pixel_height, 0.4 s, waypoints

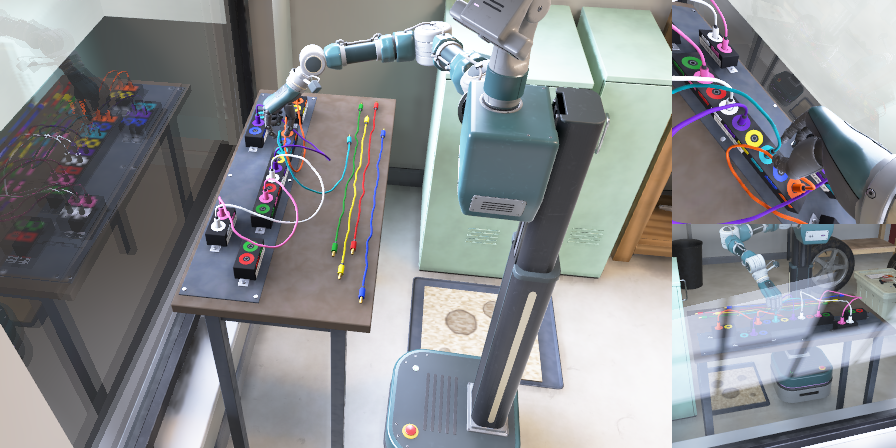R -152 1019 1447, 2 100 -8, -97 0 -25, 9, tips 15 30 124, 16 64 125, 6 43 74, -10 40 66, -22 39 60. Base. Camera 1120, 0 69 73, 100 0 0

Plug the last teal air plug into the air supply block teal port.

R281109174514504503499t500500500i500500500m500500501r500500500l500500500 B500500500
